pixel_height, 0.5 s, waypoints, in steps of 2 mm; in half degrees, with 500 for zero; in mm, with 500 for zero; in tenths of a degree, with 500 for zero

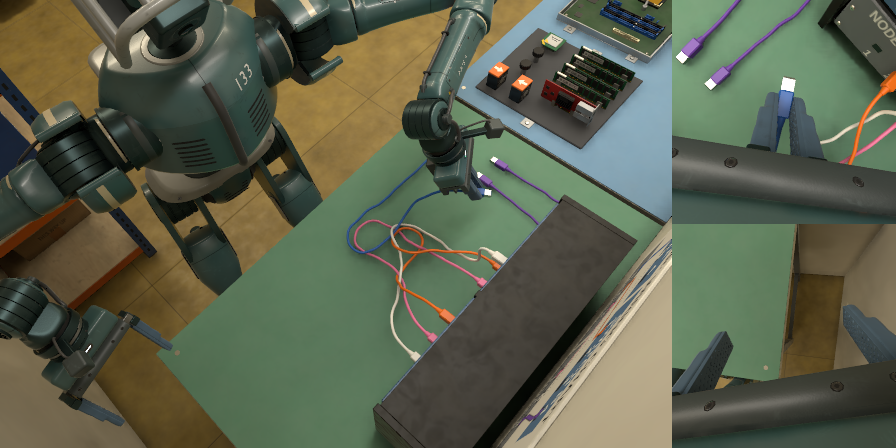R -359 775 184, 46 85 -24, -45 0 -89, 110. L 183 852 537, 47 88 -9, -20 0 -98, 13. Base. Camera 1807, -8 87 49, 100 9 0

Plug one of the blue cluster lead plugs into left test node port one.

R138379516 L484223466499560500487 B500500500
